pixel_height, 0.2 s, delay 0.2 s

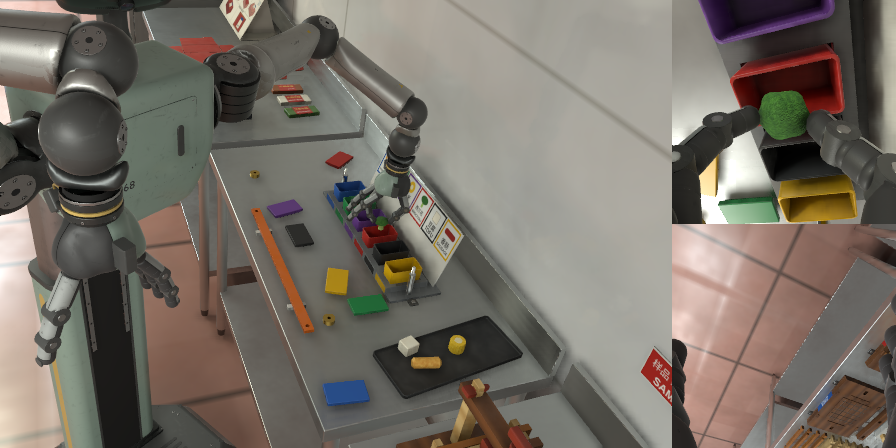R -200 552 553, 0 100 0, 63 0 77, 126, tips 0 -75 145, 23 74 147, 0 74 147, -23 74 147. L 234 998 1440, -8 100 0, 100 8 3, 29, tips 0 24 145, 23 -90 138, 0 -23 147, -23 -91 138. Base. Camera 1101, 6 58 81, 99 -11 0

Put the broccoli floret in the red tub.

R106315549 L381227070500500500485t500497499i500499500m500505499r500500500 B500500500
